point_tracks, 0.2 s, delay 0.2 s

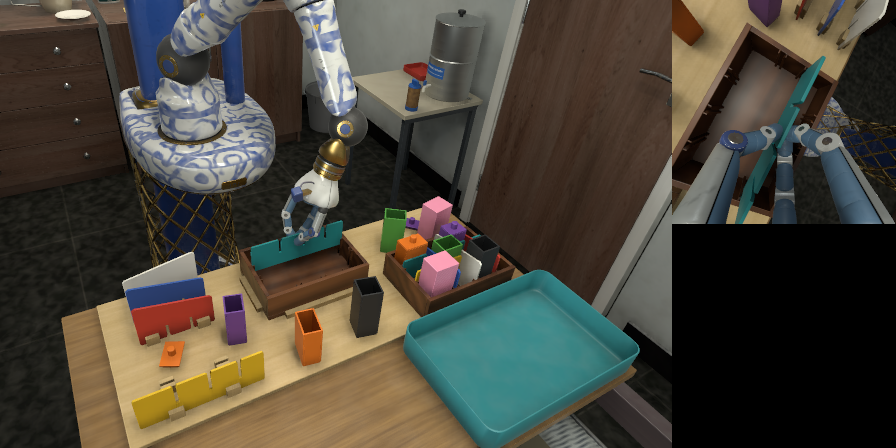R -81 26 1029, -41 84 36, -49 -54 69, 0, tips 0 -10 146, 5 4 145, -5 4 146. Base. Camera 758, 6 -79 -61
0: (319.1, 185.5, 0.985)
1: (298.1, 238.3, 1.022)
2: (293.9, 232.9, 1.036)
3: (0.000, -0.010, 0.146)
4: (0.005, 0.004, 0.145)
5: (-0.005, 0.004, 0.146)
base: (0.000, 0.000, 0.000)

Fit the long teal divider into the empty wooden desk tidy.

0: (319.1, 189.3, 0.991)
1: (301.2, 245.6, 1.018)
2: (291.2, 232.6, 1.051)
3: (0.000, 0.014, 0.130)
4: (-0.022, -0.013, 0.122)
5: (0.023, -0.013, 0.121)
